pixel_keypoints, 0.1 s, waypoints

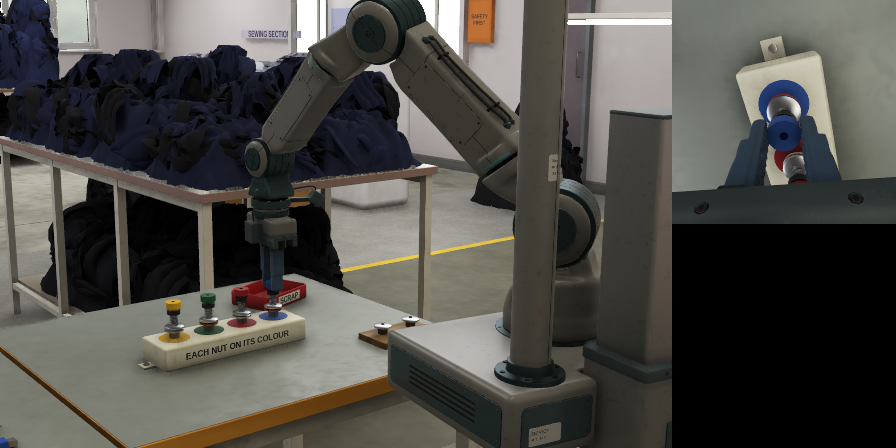R -113 103 1694, 1 98 21, 49 18 -85, 25. Base. Camera 1373, 0 -98 -21

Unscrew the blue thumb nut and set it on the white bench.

R435486500431583491442584509 B500500500
